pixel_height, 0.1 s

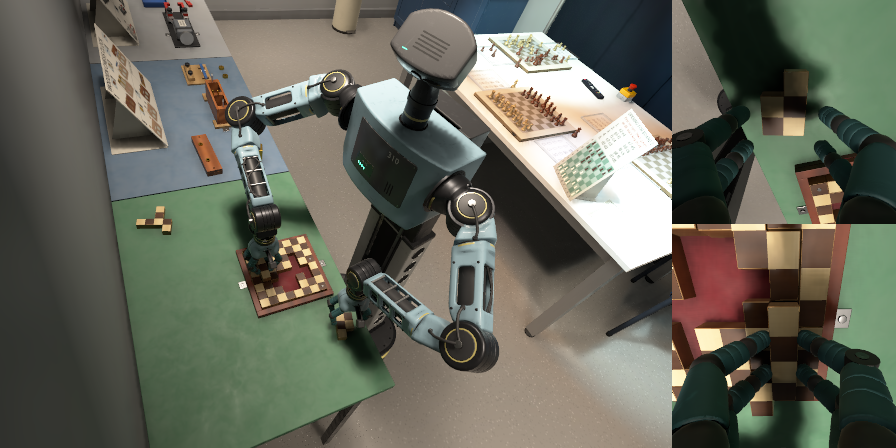R -32 1051 682, 0 100 0, -91 0 -41, 21, tips 19 -19 131, 19 19 131, -19 19 131, -19 -19 131. L 225 1045 536, 1 100 0, -99 1 -14, 61, tips 19 39 131, 19 -38 131, -19 -38 131, -19 38 131. Base. Camera 1101, 14 76 63, 98 -18 0

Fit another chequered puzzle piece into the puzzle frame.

R261264048500500500485t500505499i500491497m500492497r500508497 L346314056500500500501t500500500i500501500m500500500r500500500 B500500500
